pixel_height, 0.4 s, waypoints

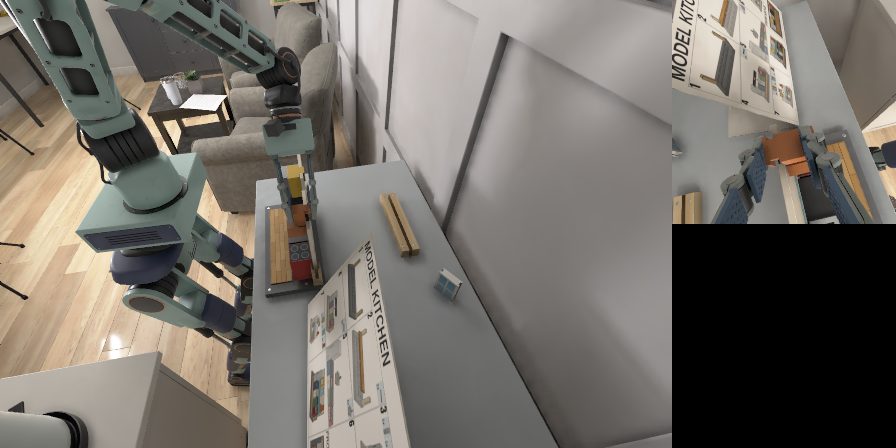R -99 452 460, 9 82 -57, -99 0 -16, 36. Base. Camera 698, -4 73 68, 100 5 0

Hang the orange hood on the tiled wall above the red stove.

R301215228500500500464 B500500500
